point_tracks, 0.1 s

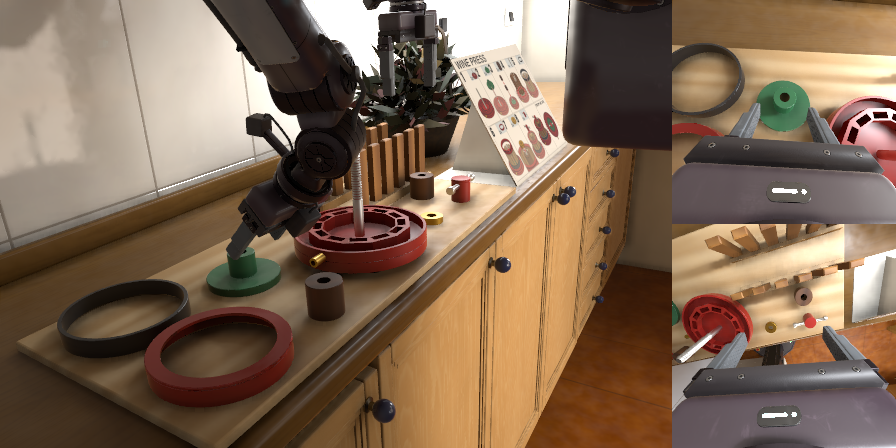R 132 -250 979, 8 93 35, 69 -30 66, 110. L -109 21 755, -50 54 68, 62 -32 71, 68. Base. Camera 360, -7 -93 -35
0: (407.1, 10.8, 0.937)
1: (386.2, 87.8, 0.936)
2: (430.1, 78.1, 1.022)
10: (294.8, 187.2, 0.674)
11: (277.9, 228.0, 0.787)
12: (231.7, 249.6, 0.724)
base: (0.000, 0.000, 0.000)

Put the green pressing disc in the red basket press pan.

0: (407.1, 10.8, 0.937)
1: (386.2, 87.8, 0.936)
2: (430.1, 78.2, 1.022)
10: (293.7, 188.6, 0.676)
11: (277.0, 229.1, 0.789)
12: (230.9, 250.9, 0.726)
